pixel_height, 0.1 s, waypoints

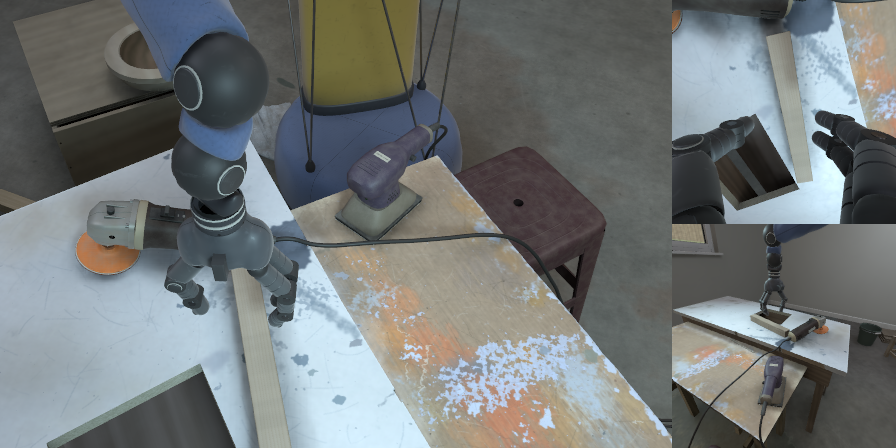R -131 790 521, 1 100 0, 100 -1 -4, 79, tips 0 -51 176, 15 50 178, -15 50 179. Camera 997, 0 77 64, 100 0 0

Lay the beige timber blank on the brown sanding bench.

R246318199500483500501t500500500m500500500
